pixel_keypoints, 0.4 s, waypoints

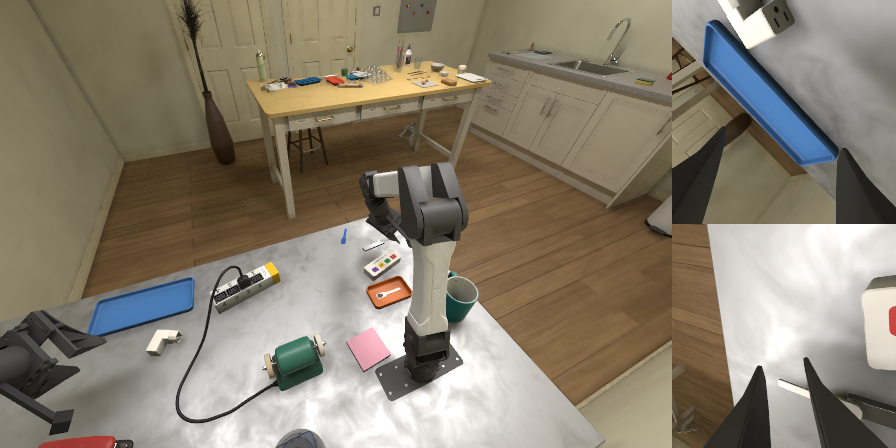R 208 44 860, 39 46 79, -70 71 -7, 27. L -489 260 527, 3 3 100, -68 73 -1, 75. Camera 652, 0 -74 -67

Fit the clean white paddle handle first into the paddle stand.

R555486511562502522563522502
